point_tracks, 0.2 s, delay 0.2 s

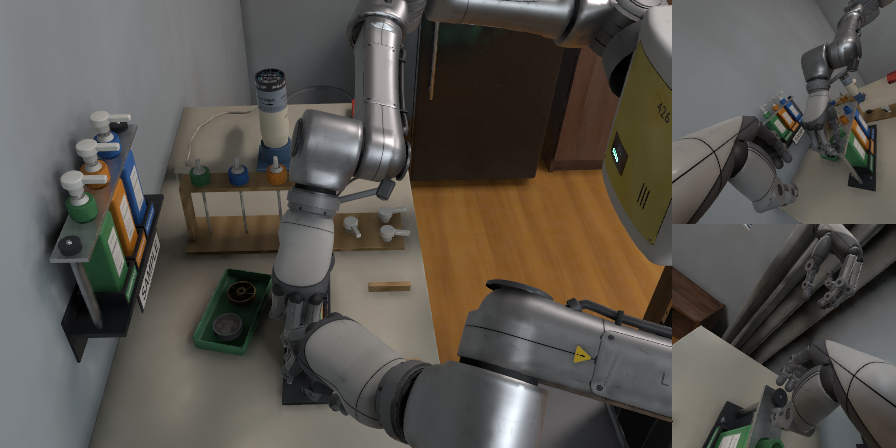R -42 127 882, -14 75 65, -15 63 -76, 32, tips 15 27 134, 26 75 135, 7 75 135, -11 45 67. L -12 160 690, -29 49 82, 66 72 -20, 29, tips 15 -28 134, 25 -73 135, 7 -73 135, -11 -43 72. Base. Camera 1638, -2 -75 -66
0: (313.2, 254.7, 0.804)
1: (306.1, 306.2, 0.902)
2: (298.6, 336.0, 0.862)
3: (0.015, 0.027, 0.134)
4: (0.026, 0.075, 0.135)
5: (0.007, 0.075, 0.135)
6: (-0.011, 0.045, 0.067)
10: (360.8, 339.3, 0.591)
11: (338.8, 399.3, 0.685)
12: (307.2, 362.1, 0.695)
13: (0.015, -0.028, 0.134)
14: (0.025, -0.073, 0.135)
15: (0.007, -0.073, 0.135)
16: (-0.011, -0.043, 0.072)
base: (0.000, 0.000, 0.000)

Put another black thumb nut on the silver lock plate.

0: (313.7, 244.6, 0.794)
1: (306.5, 297.5, 0.892)
2: (298.8, 327.9, 0.852)
3: (0.014, 0.027, 0.134)
5: (0.007, 0.076, 0.135)
6: (-0.011, 0.043, 0.071)
10: (360.8, 339.0, 0.591)
11: (338.7, 399.1, 0.685)
12: (307.2, 362.1, 0.695)
15: (0.007, -0.074, 0.135)
